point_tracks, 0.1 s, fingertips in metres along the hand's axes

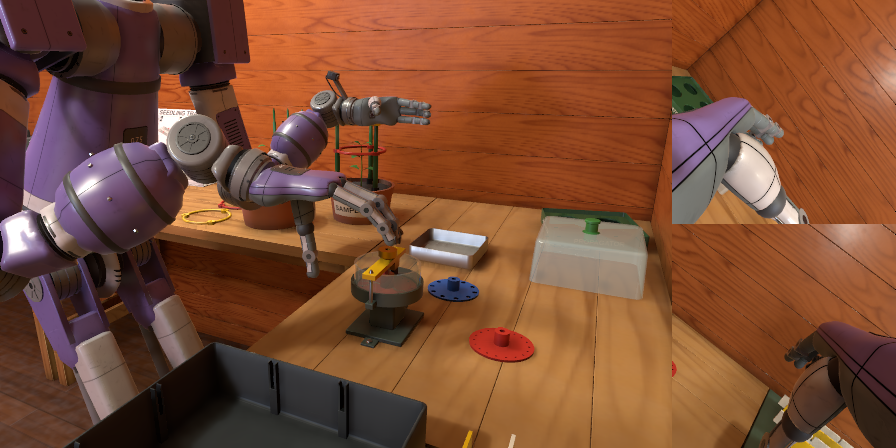R 19 32 622, 48 87 11, 83 -41 -39, 96, tips 15 -12 123, 21 106 124, 4 106 125, -13 107 122. L 142 -244 1096, 33 31 -89, -95 11 -31, 96, tips 15 12 123, 21 -106 124, 4 -106 125, -13 -107 122. Base. Camera 434, -1 -95 -30
0: (302.5, 162.5, 0.609)
1: (311.8, 267.3, 0.645)
2: (391.8, 230.5, 0.600)
3 thumb: (0.015, -0.012, 0.123)
4 index: (0.021, 0.106, 0.124)
5 middle: (0.004, 0.106, 0.125)
6 ring: (-0.013, 0.107, 0.122)
10: (378.4, 103.6, 1.203)
11: (376.1, 110.6, 1.078)
12: (425.0, 108.3, 1.114)
13 thumb: (0.015, 0.012, 0.123)
14 index: (0.021, -0.106, 0.124)
15 middle: (0.004, -0.106, 0.125)
16 ring: (-0.013, -0.107, 0.122)
base: (0.000, 0.000, 0.000)

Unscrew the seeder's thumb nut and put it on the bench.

0: (301.7, 165.7, 0.609)
1: (308.9, 269.5, 0.648)
2: (389.1, 236.1, 0.601)
10: (378.4, 103.4, 1.203)
11: (376.0, 110.5, 1.078)
12: (425.0, 108.1, 1.114)
